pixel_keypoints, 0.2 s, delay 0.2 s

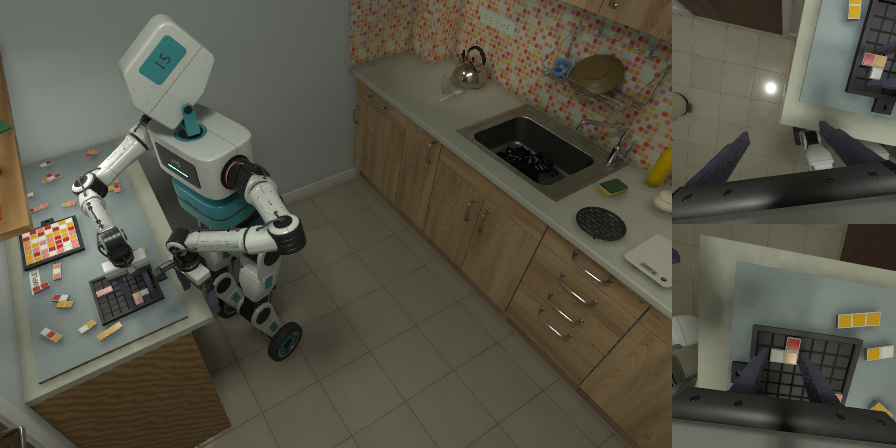R -647 225 1472, -1 70 72, -85 38 -38, 57. L -418 228 1379, -1 70 72, -78 -45 43, 128. Base. Camera 1256, 1 -70 -72

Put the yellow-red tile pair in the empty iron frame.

R290555494314579498290600490 L356572500 B500500500
